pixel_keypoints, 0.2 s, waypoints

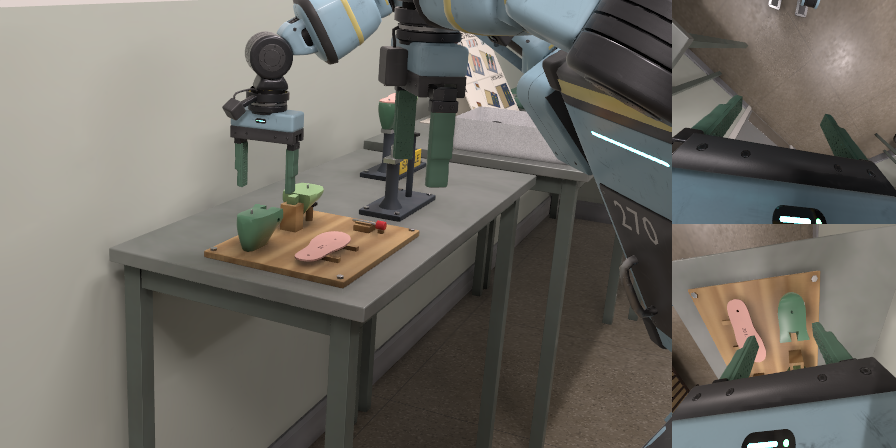R -116 -69 1441, -4 95 30, -93 -15 33, 76. L 85 -65 892, -5 95 29, 20 30 -93, 110. Base. Camera 478, 5 -95 -29

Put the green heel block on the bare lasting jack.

R426335506449448503400435508 L591227500 B500500499
